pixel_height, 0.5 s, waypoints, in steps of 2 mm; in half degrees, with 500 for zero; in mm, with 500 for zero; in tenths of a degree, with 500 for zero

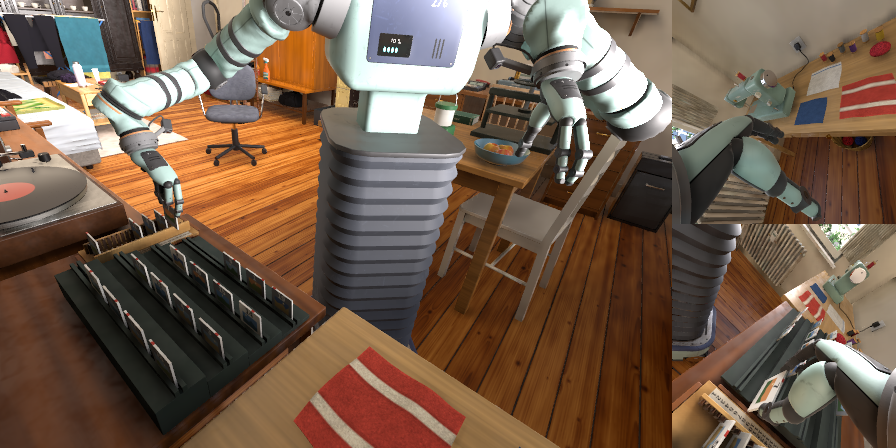R -314 349 597, -8 99 6, 77 10 -63, 31, tips 13 10 104, 13 68 105, 5 38 53. L 312 157 462, 0 100 0, -13 0 99, 81, tips 13 10 103, 18 -89 104, 3 -90 105. Base. Camera 1217, 4 52 85, 100 -7 0

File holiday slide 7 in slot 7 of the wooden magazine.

R147193438505501505485t500508499i501491499m500500501 L540162530500500500500 B500500500
